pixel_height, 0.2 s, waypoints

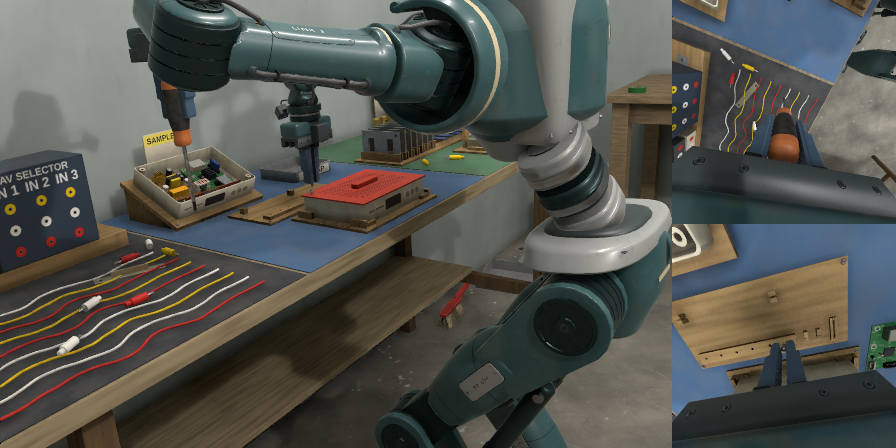R -79 329 1325, 1 100 -1, 61 0 79, 8. L -244 121 965, 2 100 0, 86 -1 -51, 29. Base. Camera 376, -3 31 95, 100 8 0

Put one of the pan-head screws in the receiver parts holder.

R311178044500500500498 L178108256500500500471 B500500500
